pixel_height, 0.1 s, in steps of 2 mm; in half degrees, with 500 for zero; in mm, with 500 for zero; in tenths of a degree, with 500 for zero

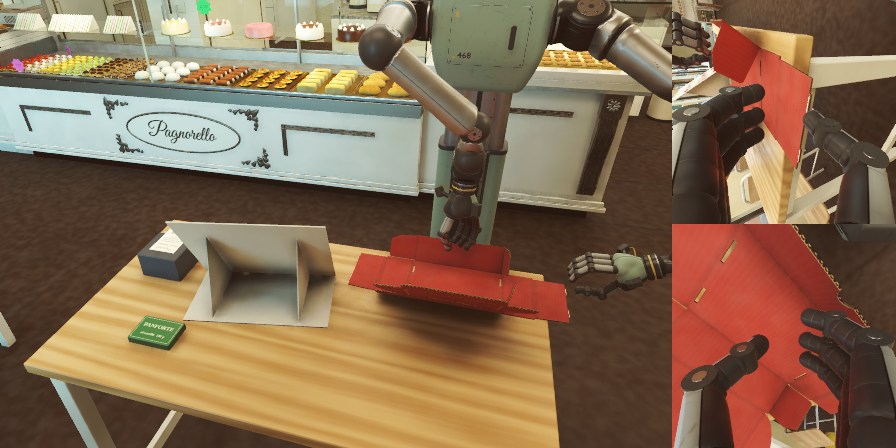R 290 746 1021, -6 99 -13, 83 12 55, 27, tips 0 -23 144, 23 24 146, 0 21 146, -23 21 146. L 580 798 920, -85 46 26, 44 89 -14, 35, tips 0 27 145, 23 -26 147, 0 -26 147, -23 -26 147. Base. Camera 1642, -2 55 83, 100 3 0

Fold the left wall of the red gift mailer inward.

R453238450500472504505t500497502i500501501m500503501r500503501 L577281422500500500501t500500500i500500500m500500500r500500500 B500500500
